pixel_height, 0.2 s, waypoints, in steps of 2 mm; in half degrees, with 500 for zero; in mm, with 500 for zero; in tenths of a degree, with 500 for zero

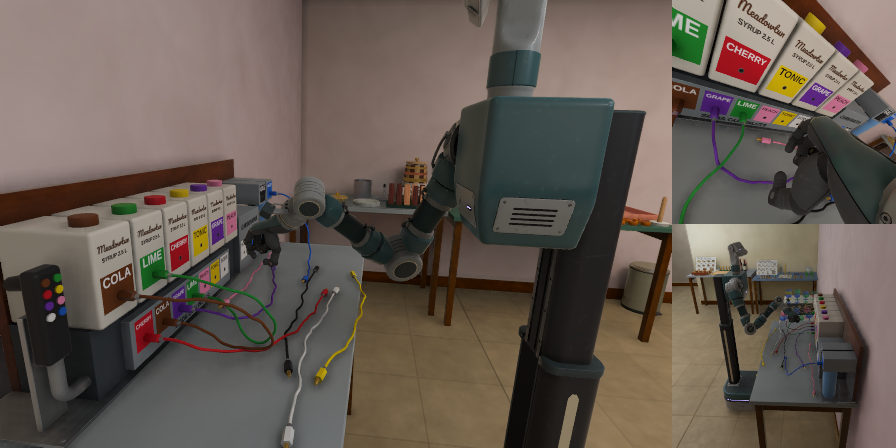R -176 307 848, -16 99 5, -78 -16 60, 16, tips 17 25 107, 17 69 108, 6 43 74, -10 40 66, -21 39 60. Base. Camera 1290, 1 23 97, 100 -3 0

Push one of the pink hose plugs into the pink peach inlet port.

R259261490486532513500t500500500i500500500m500500499r500500500l500500500 B500500500
